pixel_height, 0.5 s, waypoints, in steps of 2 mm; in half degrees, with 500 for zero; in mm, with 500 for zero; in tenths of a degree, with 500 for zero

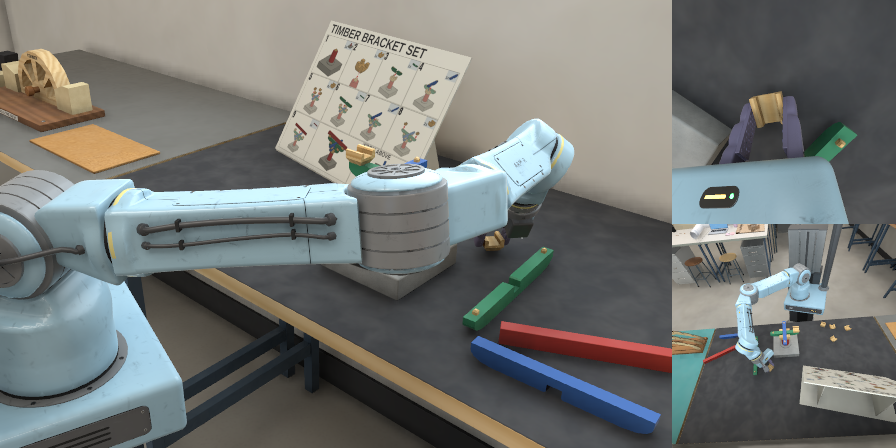R 265 503 966, -3 88 47, 99 -1 10, 30. Base. Camera 1352, 0 45 90, 100 0 0

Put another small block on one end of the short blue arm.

R476152496501561501494 B500500500
